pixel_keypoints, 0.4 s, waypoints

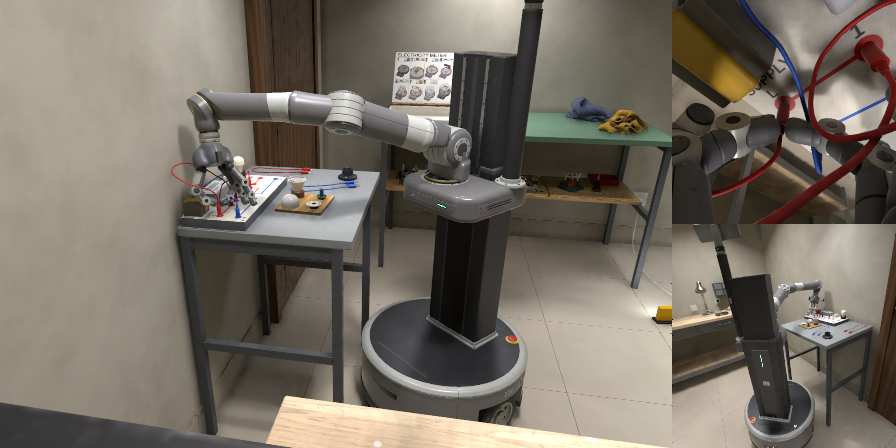R -341 -58 1492, 9 98 18, 83 -17 53, 3, tips 0 -16 160, 30 95 176, 0 11 161, -30 95 176. Base. Camera 1396, -1 -92 -39

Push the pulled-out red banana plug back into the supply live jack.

R375414501381476505385475502t500521485i500501500m500470477r500500500 B500500500
